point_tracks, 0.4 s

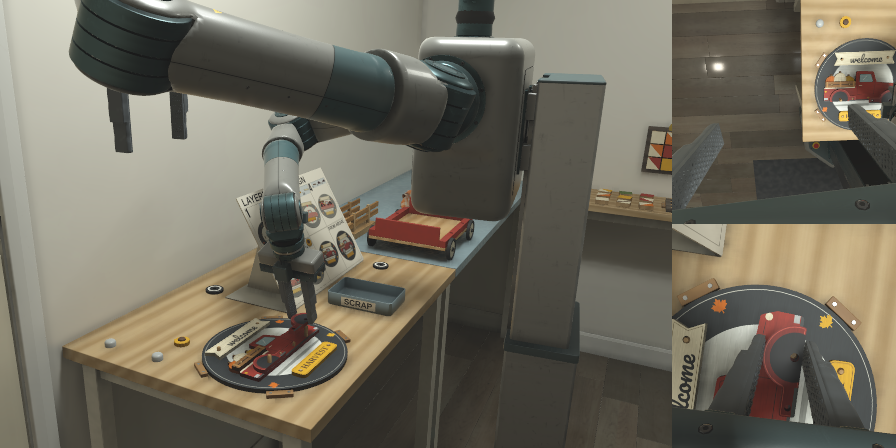R -73 193 1316, 12 83 54, 89 15 -43, 39. L -284 -134 955, -2 96 29, 35 -27 90, 128. Base. Camera 636, 2 -96 -29
0: (292.0, 268.6, 1.251)
1: (289.1, 310.1, 1.329)
2: (312.9, 315.9, 1.303)
10: (146.8, 56.7, 0.920)
11: (180.0, 130.3, 1.022)
12: (120.6, 143.8, 0.889)
base: (0.000, 0.000, 0.000)

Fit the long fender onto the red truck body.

0: (292.0, 276.1, 1.257)
1: (291.3, 317.4, 1.332)
2: (310.9, 322.3, 1.311)
